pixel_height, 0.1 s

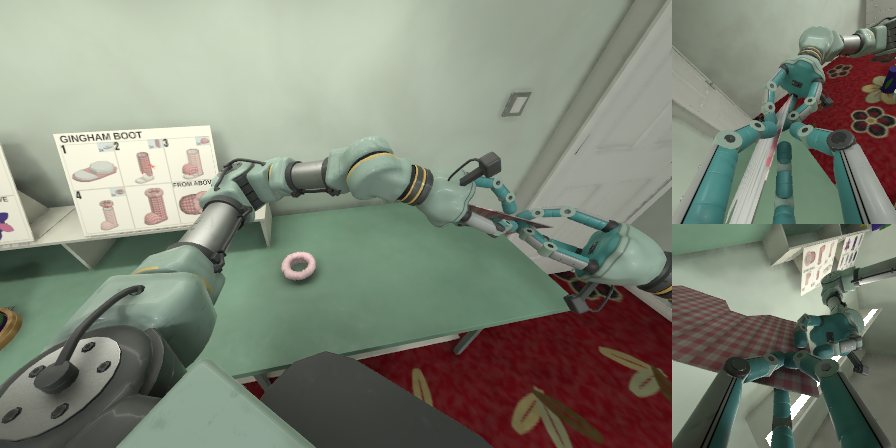R 319 249 292, -76 0 64, -39 -80 -46, 0, tips 0 -6 145, 3 3 145, -10 2 146. L 274 233 289, 94 33 -9, -9 -3 -100, 17, tips 0 16 147, 15 -9 147, -14 -8 146. Base. Head 30 40. Camera 629, 0 65 76, 100 0 0

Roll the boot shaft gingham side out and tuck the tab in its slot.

R522223380500500500522t500519488i477485480m528488479 L496210405500500500499t500500500i498501499m500500500 B500500500 E499501
